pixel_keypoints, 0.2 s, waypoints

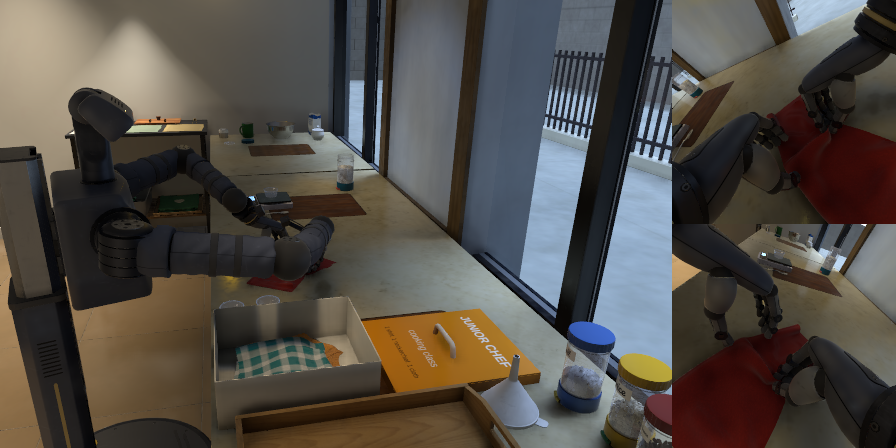R -110 132 1585, -34 85 40, 11 -39 91, 0, tips 16 35 125, 22 49 125, 4 47 126, -13 46 122, -28 49 109. L -185 92 1617, 12 96 26, -75 26 -60, 51, tips 15 -14 125, 21 -80 125, 4 -80 125, -13 -80 122, -28 -82 110. Base. Camera 707, 1 -94 -35

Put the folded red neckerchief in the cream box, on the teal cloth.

R476515500463565500464560500t500516494i499492496m500496498r500500500l500500500 L436493499431553499450543500t500500500i500500500m500500500r500500500l500500499 B500500500
